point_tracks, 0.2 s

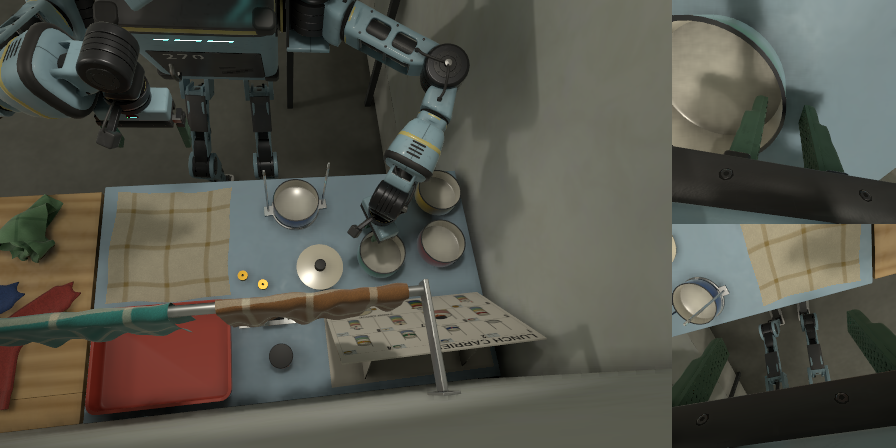R -336 -155 787, -10 36 93, -99 2 -11, 110. L 97 20 1145, -10 35 93, -40 -87 29, 31. Base. Camera 1106, 10 -36 -93
0: (130.0, 97.7, 0.675)
1: (188.9, 138.9, 0.794)
2: (115.5, 138.7, 0.779)
10: (379.9, 213.7, 1.033)
11: (367.2, 222.2, 1.152)
12: (375.2, 238.7, 1.137)
base: (0.000, 0.000, 0.000)

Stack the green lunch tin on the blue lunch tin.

10: (378.8, 215.4, 1.044)
11: (366.3, 223.7, 1.163)
12: (374.2, 240.1, 1.148)
